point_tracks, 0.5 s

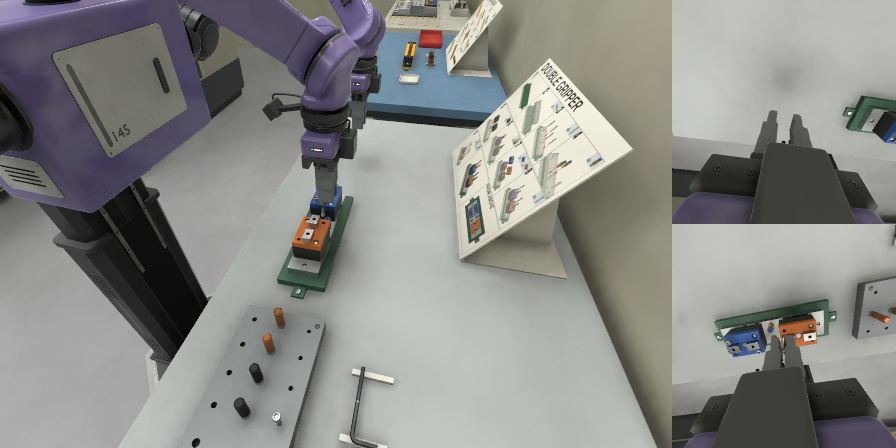R -15 -55 539, 0 74 68, -23 66 -72, 8. L 58 -262 797, 0 73 68, -27 65 -71, 21. Base. Camera 471, 0 -73 -68
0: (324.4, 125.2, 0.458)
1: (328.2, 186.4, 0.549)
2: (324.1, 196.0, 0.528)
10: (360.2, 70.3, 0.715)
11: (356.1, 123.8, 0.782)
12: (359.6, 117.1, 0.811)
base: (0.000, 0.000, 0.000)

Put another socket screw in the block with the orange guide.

0: (324.4, 133.5, 0.467)
1: (327.7, 193.4, 0.556)
2: (324.9, 200.4, 0.541)
10: (360.3, 70.4, 0.715)
11: (356.2, 123.9, 0.782)
12: (359.6, 117.2, 0.811)
